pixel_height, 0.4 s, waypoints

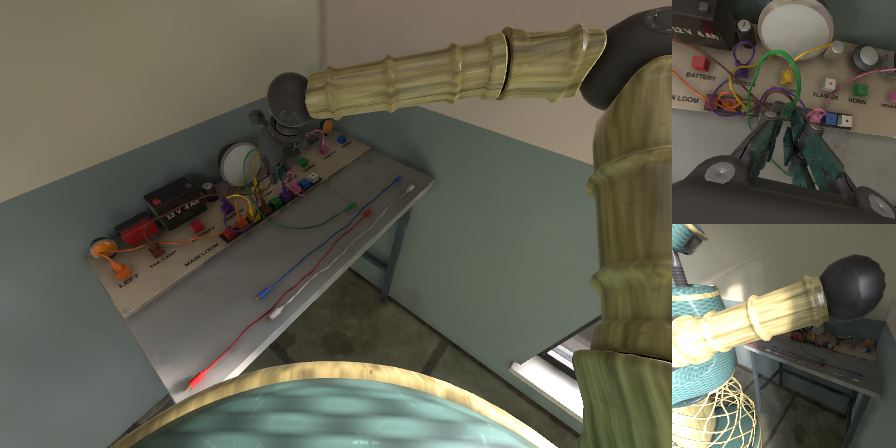R -151 416 561, -32 89 32, 76 4 65, 11. Base. Camera 566, 0 73 68, 100 0 0

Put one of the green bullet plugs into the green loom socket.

R275183103514485507489 B500500500
